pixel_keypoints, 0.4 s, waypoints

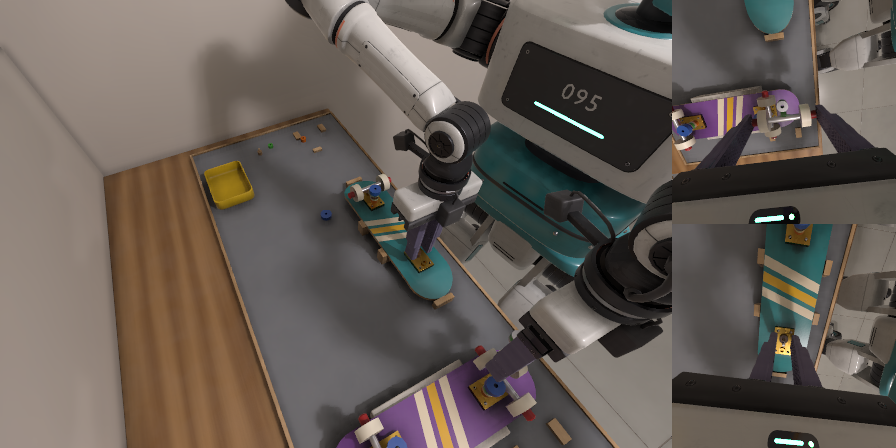R 155 45 617, 2 61 79, 89 -36 26, 23. L 254 162 430, 3 61 79, 90 -36 25, 104. Base. Camera 588, -2 -61 -79

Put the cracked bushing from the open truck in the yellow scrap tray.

R594475510577540513585534504 L745629499716663488668707511 B500500500
